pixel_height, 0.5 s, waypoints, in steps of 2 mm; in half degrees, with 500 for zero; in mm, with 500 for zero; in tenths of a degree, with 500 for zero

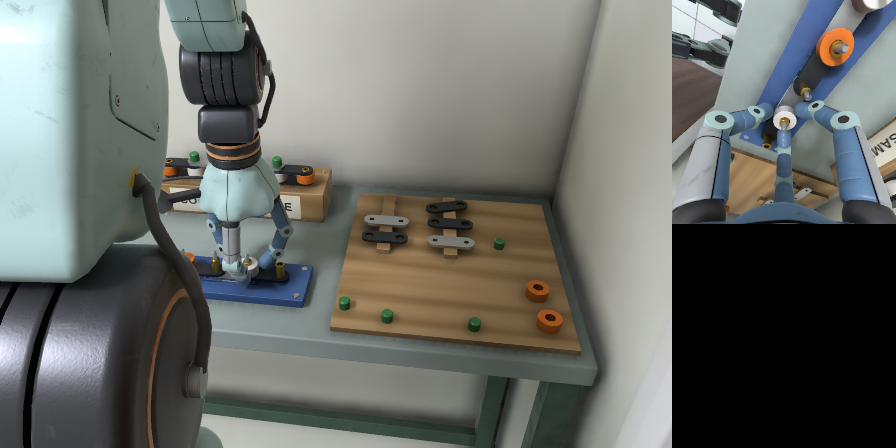R -117 442 556, 0 100 0, 14 0 99, 29, tips 0 -23 146, 20 11 147, -18 11 146. Base. Camera 1326, -1 57 82, 100 1 0

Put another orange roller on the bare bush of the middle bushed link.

R266243458500495500509t500496500i503502500m494503501 B500500500
